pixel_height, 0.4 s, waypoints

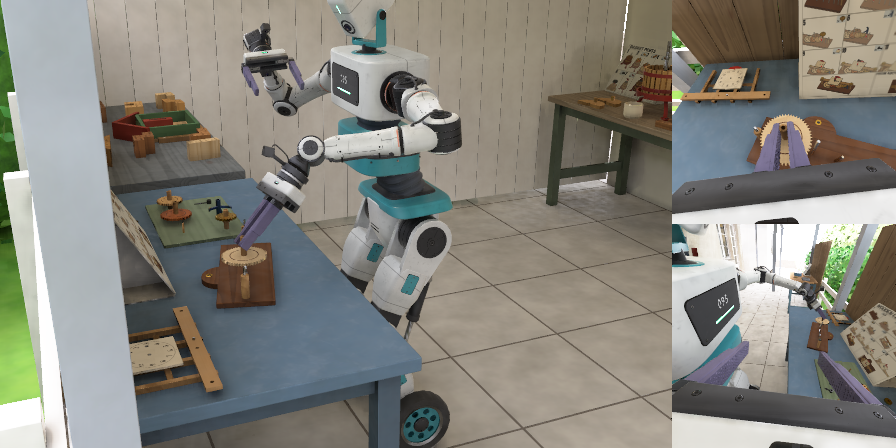R -173 449 2285, 33 41 -85, -94 5 -34, 128. L -216 665 1614, -60 71 -37, -51 1 86, 13. Base. Camera 784, 0 36 93, 100 1 0

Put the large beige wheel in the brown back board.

R278086335 L242244111501500500488
